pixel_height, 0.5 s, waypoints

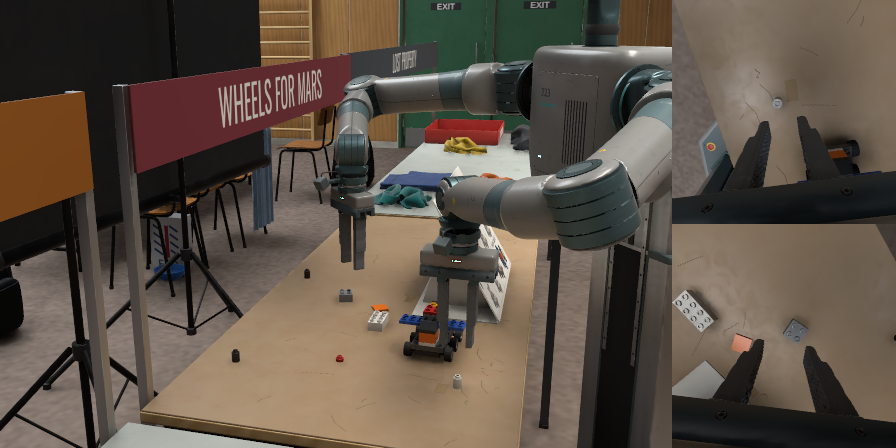R 33 522 1630, 0 100 0, -45 0 89, 52. L 210 537 1221, 0 100 0, -94 0 35, 35. Base. Camera 623, 0 26 97, 100 1 0

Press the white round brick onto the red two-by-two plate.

R351260101 L457359054500500500500
